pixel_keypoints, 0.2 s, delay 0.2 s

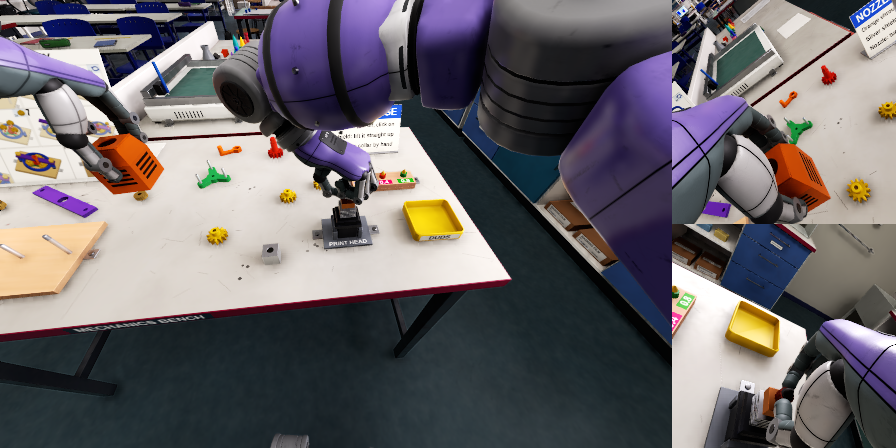R 22 -43 415, 9 67 74, 98 8 -18, 3, tips 18 33 105, 18 59 107, 6 43 72, -10 40 64. L -281 -87 304, 0 66 75, 12 74 -66, 45, tips 15 -18 125, 24 -78 126, 6 -78 125, -10 -44 55. Camera 378, 0 -66 -75

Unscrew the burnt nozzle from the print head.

R509371490508465492517459515t501509497i502491496m500500495r500500495 L198231499277417517295385484t502481497i499509499m500509498r500500500
